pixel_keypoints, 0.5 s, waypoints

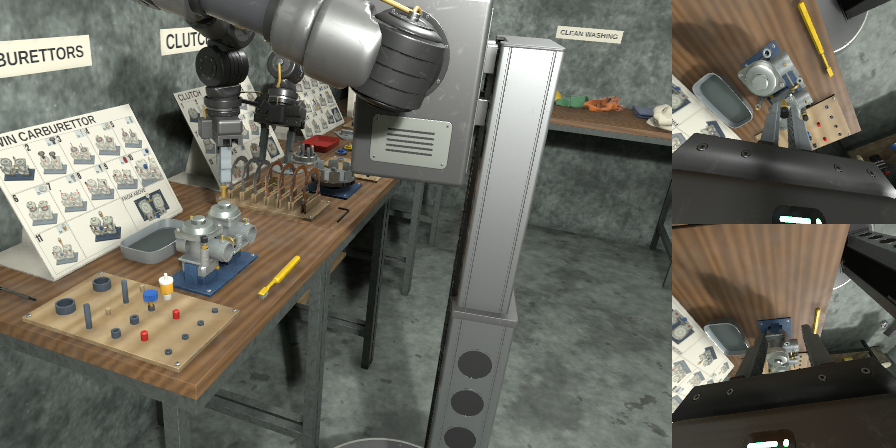R -142 -156 1293, -14 99 7, 97 15 -18, 48. L -221 -98 1096, -6 92 39, 41 38 -83, 12. Base. Camera 1428, 6 -92 -40

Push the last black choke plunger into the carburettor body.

R445322500 L409365576411450578408445568 B500500500
